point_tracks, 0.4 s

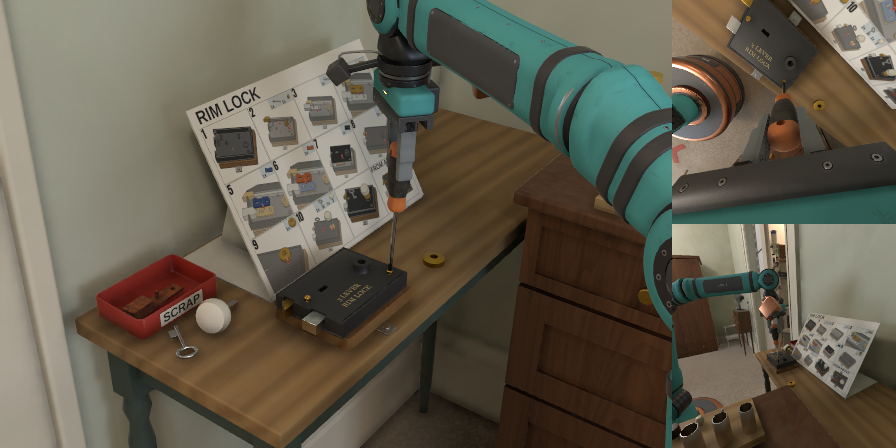R 85 -80 1147, -1 87 50, -26 -49 84, 31. Base. Camera 725, 1 -87 -50
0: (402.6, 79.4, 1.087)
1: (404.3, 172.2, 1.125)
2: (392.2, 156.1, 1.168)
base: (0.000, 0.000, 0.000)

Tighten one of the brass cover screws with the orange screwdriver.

0: (401.5, 81.8, 1.085)
1: (396.1, 169.6, 1.137)
2: (398.8, 163.1, 1.154)
